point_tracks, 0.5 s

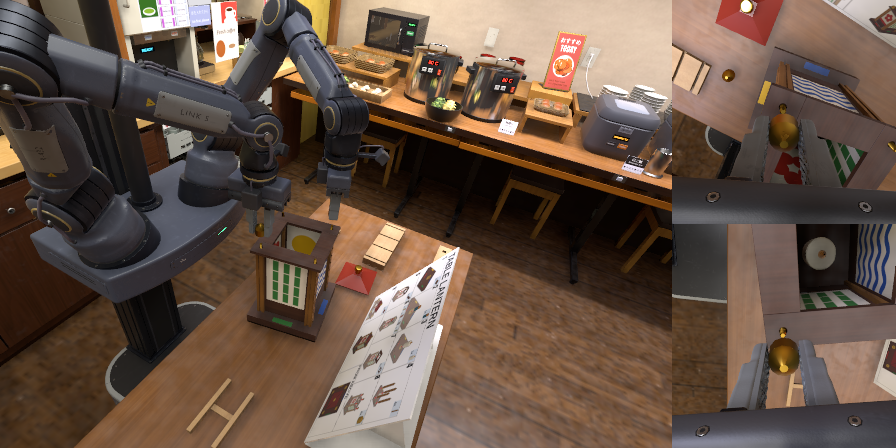R -156 9 750, -11 79 61, 96 25 -15, 23. L -5 -31 828, -11 79 61, -1 61 -79, 23. Base. Camera 772, 11 -78 -61
0: (258.7, 177.4, 0.677)
1: (250.1, 224.7, 0.753)
2: (269.4, 229.9, 0.747)
10: (338.9, 163.2, 0.756)
11: (332.7, 215.2, 0.812)
12: (332.9, 204.4, 0.845)
base: (0.000, 0.000, 0.000)

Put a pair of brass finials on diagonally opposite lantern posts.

0: (258.8, 189.0, 0.694)
1: (251.5, 234.4, 0.770)
2: (268.2, 238.9, 0.765)
10: (337.6, 173.9, 0.772)
11: (331.5, 223.6, 0.830)
12: (331.8, 213.6, 0.860)
